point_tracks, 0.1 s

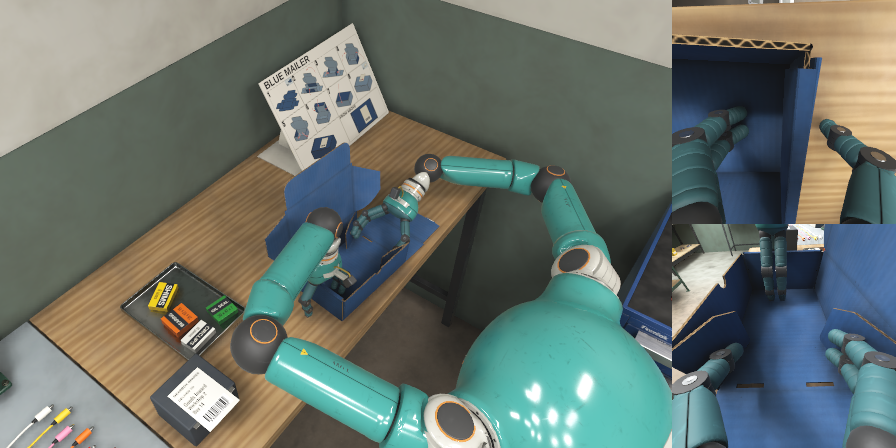R 95 46 1373, -59 79 -13, -75 -49 45, 94, tips 0 -55 146, 12 56 147, -12 56 147. L -28 170 1276, -2 72 70, -67 51 -54, 80, tips 0 49 145, 12 -48 146, -12 -48 146. Base. Camera 1053, 0 -70 -72
0: (401.7, 203.1, 1.389)
1: (392.0, 253.6, 1.348)
2: (355.6, 230.2, 1.399)
3: (0.000, -0.055, 0.146)
4: (0.012, 0.056, 0.147)
5: (-0.012, 0.056, 0.147)
10: (322.8, 262.5, 1.192)
11: (307.2, 310.5, 1.249)
12: (337.3, 285.2, 1.303)
13: (0.000, 0.049, 0.145)
14: (0.012, -0.048, 0.146)
15: (-0.012, -0.048, 0.146)
base: (0.000, 0.000, 0.000)

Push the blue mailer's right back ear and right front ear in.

0: (411.1, 191.2, 1.405)
1: (395.1, 237.0, 1.383)
2: (374.6, 224.6, 1.409)
3: (0.000, -0.022, 0.142)
4: (0.012, 0.033, 0.147)
5: (-0.012, 0.029, 0.146)
10: (323.8, 264.7, 1.202)
11: (306.9, 313.4, 1.254)
12: (337.6, 288.5, 1.311)
14: (0.012, -0.042, 0.147)
15: (-0.012, -0.058, 0.146)
